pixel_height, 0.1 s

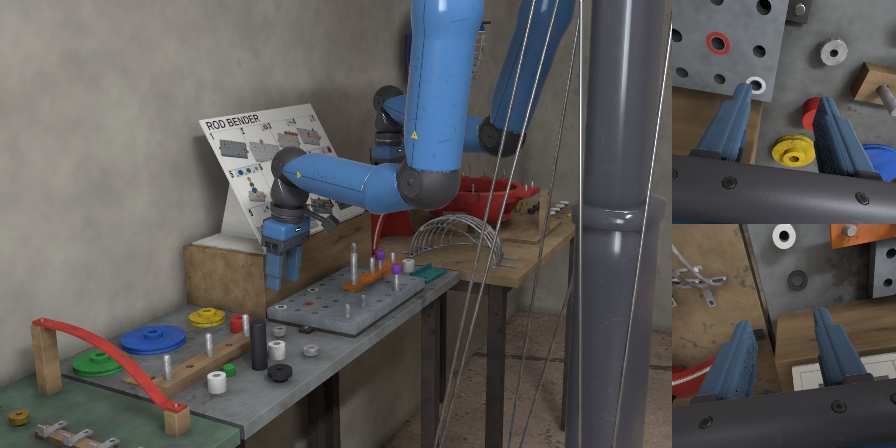R 121 364 1803, 0 100 0, -51 0 -86, 48. L -114 445 1413, -12 99 8, -51 1 -86, 52. Base. Camera 546, -1 23 97, 100 2 0

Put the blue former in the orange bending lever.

R389194181 L255283095501499503500 B500500500
